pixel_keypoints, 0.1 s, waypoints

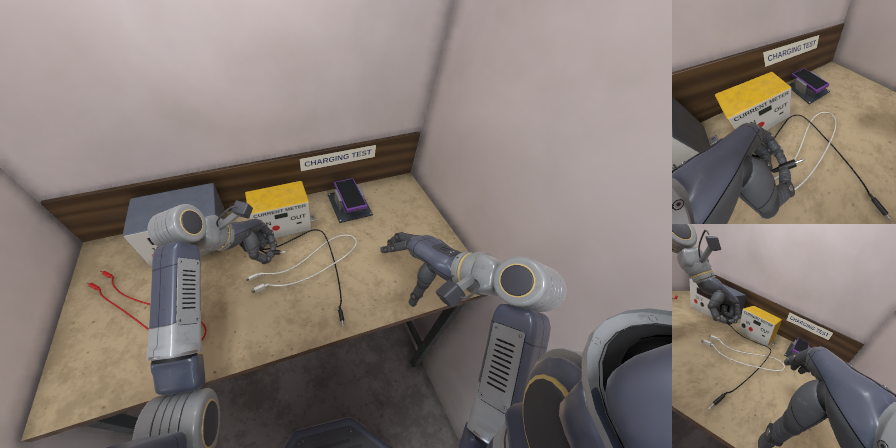R 129 100 589, -37 54 76, -37 -83 41, 96, tips 15 -12 123, 21 106 124, 4 106 125, -13 107 122, -28 104 102. L -145 72 684, 51 69 51, -2 61 -79, 0, tips 17 -36 106, 19 -55 108, 6 -45 63, -11 -43 56, -22 -42 51. Base. Camera 672, 0 -65 -76

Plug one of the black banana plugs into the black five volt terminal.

R601530498576614500550535498 L396494493433547500433538501t502487493i502513491m500501501r501500500l501501501 B500500500
